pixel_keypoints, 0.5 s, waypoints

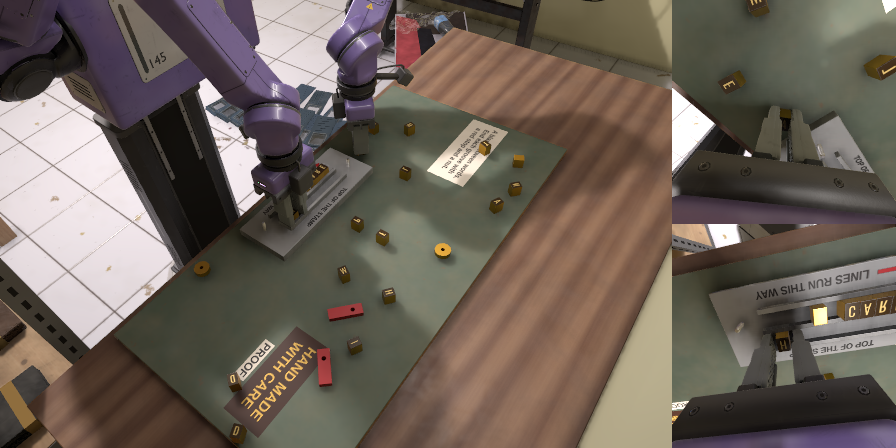R -74 -21 865, 8 65 76, 62 -63 47, 23. L 48 -156 986, 8 65 76, 8 75 -65, 13. Camera 687, -8 -64 -76

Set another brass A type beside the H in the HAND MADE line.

R444394490448483492462463490 L519293488523378491522365487
